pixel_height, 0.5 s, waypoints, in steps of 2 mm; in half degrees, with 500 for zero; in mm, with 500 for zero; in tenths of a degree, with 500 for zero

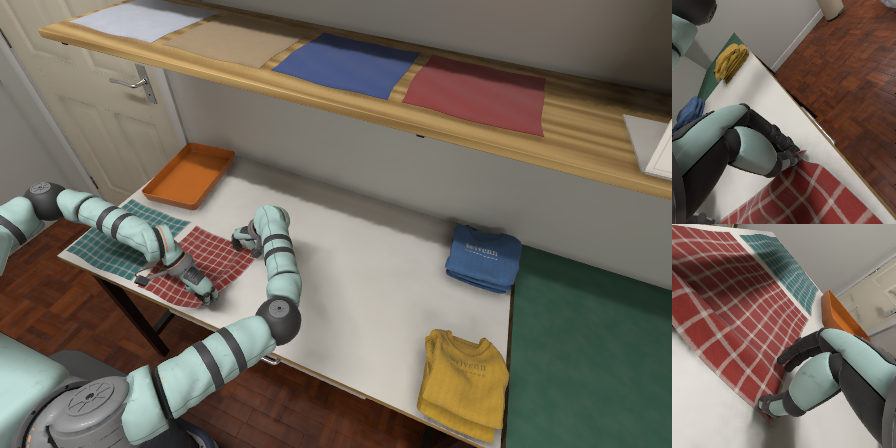R -228 819 630, -3 100 2, -89 -3 45, 43, tips 13 12 105, 18 67 106, 3 67 106. L -296 806 450, 0 100 0, -92 0 38, 0, tips 12 -35 104, 18 -42 105, 3 -40 105. Base. Camera 1641, 4 74 67, 100 -5 0

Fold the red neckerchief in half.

R245252406500500500499t500500500i500500500m500500500 L206301418t507464476i496527483m503513492 B500500500
